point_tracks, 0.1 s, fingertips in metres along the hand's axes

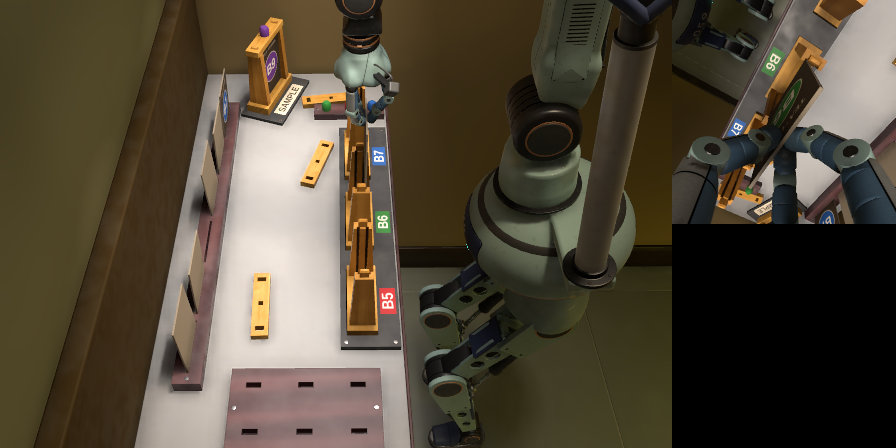R 50 -192 1235, 6 66 75, -100 5 4, 1, tips 0 -11 147, 7 4 146, -6 4 147. Base. Camera 1095, -1 -66 -75
0: (361.0, 58.4, 1.145)
1: (369.2, 114.6, 1.234)
2: (357.4, 115.3, 1.235)
3 thumb: (0.000, -0.011, 0.147)
4 index: (0.007, 0.004, 0.146)
5 middle: (-0.006, 0.004, 0.147)
base: (0.000, 0.000, 0.000)

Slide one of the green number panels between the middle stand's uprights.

0: (361.1, 64.5, 1.152)
1: (368.7, 119.8, 1.242)
2: (357.5, 120.4, 1.243)
3 thumb: (0.000, -0.004, 0.144)
4 index: (0.000, 0.001, 0.142)
5 middle: (0.001, -0.001, 0.143)
